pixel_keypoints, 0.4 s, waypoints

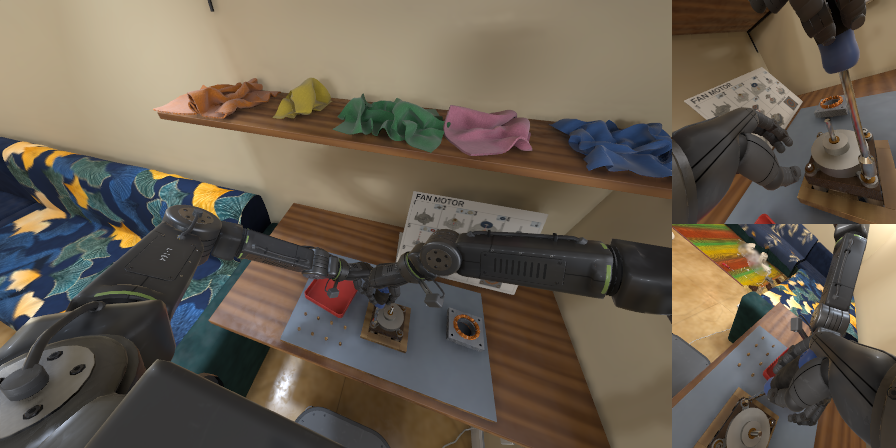R 107 180 534, 4 78 62, -96 -15 25, 19, tips 13 23 105, 20 52 106, 5 56 105, -8 36 46, -18 35 43. L 107 195 672, 42 75 51, -87 50 -2, 26, tips 12 -20 104, 20 -59 106, 5 -58 105, -8 -34 55, -18 -33 50. Base. Camera 754, 0 -70 -71

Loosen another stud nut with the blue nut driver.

R547566492550609517541616485t499509498i499499499m500493498r500499500l500500500 L520556501527602500542589501t500500500i500500499m500500500r500500500l500500499 B500500500
